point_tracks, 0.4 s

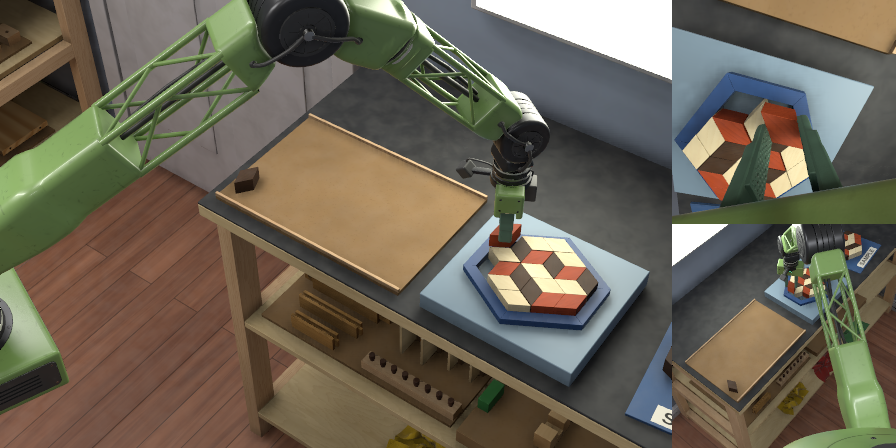R 300 15 1949, 4 71 70, 14 -70 70, 31. Base. Camera 1485, -4 -71 -70
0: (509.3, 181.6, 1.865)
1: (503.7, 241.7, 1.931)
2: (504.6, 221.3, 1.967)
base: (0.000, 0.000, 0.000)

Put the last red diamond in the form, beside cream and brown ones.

0: (509.4, 189.9, 1.873)
1: (503.9, 247.5, 1.943)
2: (504.6, 231.0, 1.972)
